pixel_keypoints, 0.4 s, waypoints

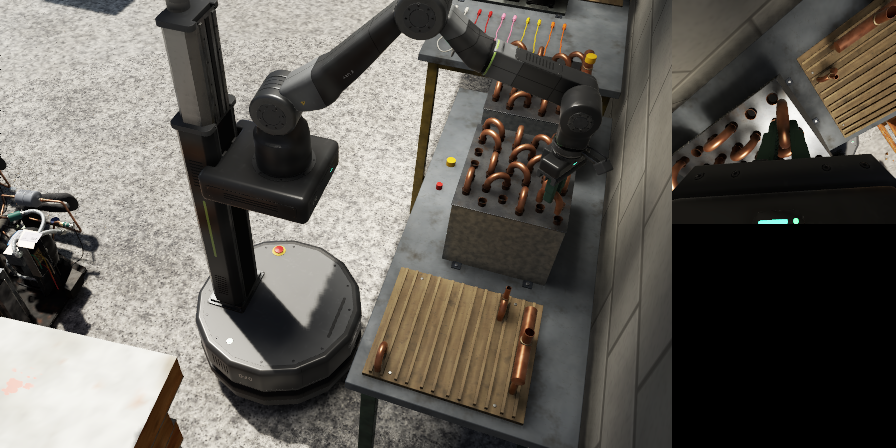R 476 -65 1400, 0 68 73, -77 47 -44, 14. Base. Camera 1254, 0 -68 -73

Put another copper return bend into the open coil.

R731397516719454513714461517 B500500500
